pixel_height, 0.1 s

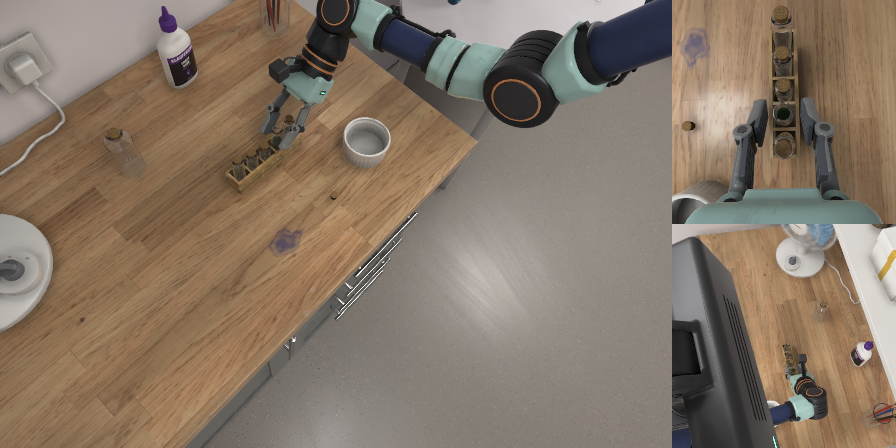R -35 706 493, -44 75 -49, -74 0 67, 36. Base. Camera 771, 9 91 41, 99 -10 0

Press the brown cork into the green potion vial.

R277130072500500500500 B500500500
